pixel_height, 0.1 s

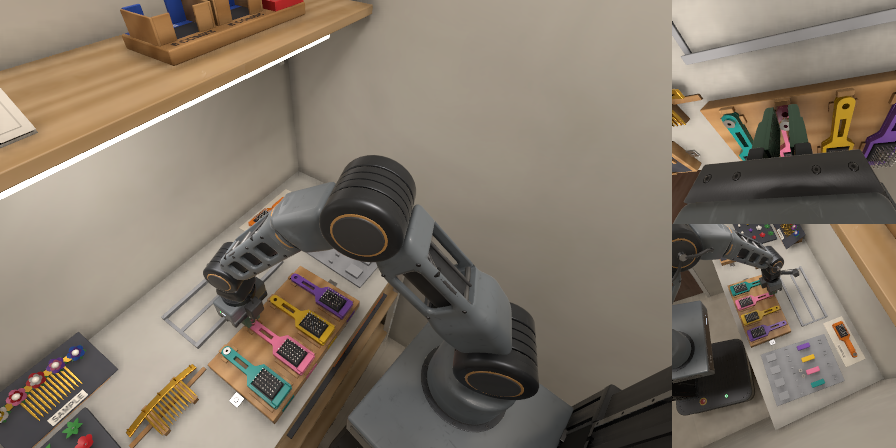R -195 693 361, -1 100 0, 56 0 83, 14. Base. Camera 759, 0 73 68, 100 -1 0

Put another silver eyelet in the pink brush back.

R247316062500500500486
